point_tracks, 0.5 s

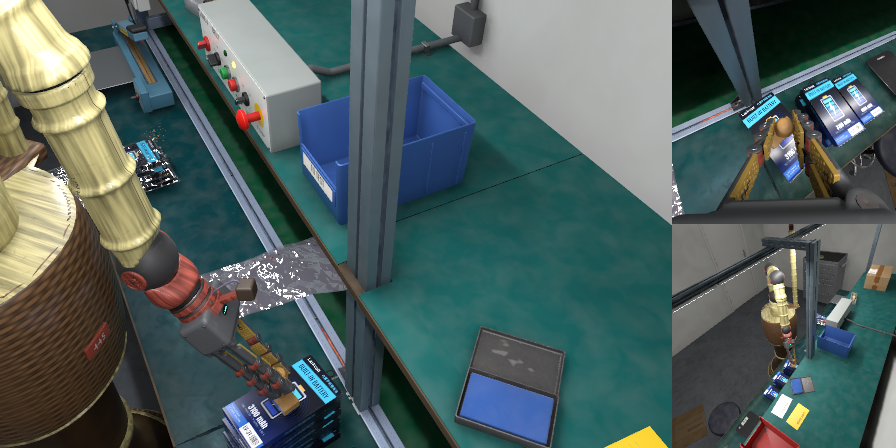R -90 232 973, 58 67 47, -4 59 -80, 28. Camera 1044, 0 -71 -71
0: (224.2, 328.5, 0.917)
1: (277.6, 362.9, 0.992)
2: (274.1, 387.4, 0.954)

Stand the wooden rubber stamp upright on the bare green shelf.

0: (234.9, 304.3, 0.849)
1: (290.3, 348.3, 0.918)
2: (287.0, 367.2, 0.889)
